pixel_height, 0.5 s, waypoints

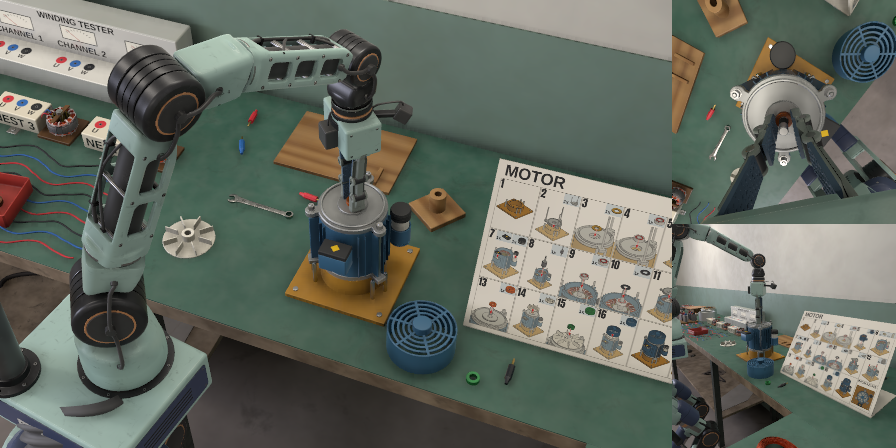R 4 1152 1158, 0 100 0, 38 0 -92, 22. Camera 1358, -2 73 69, 100 2 0

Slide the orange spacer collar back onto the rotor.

R352193207500499500516
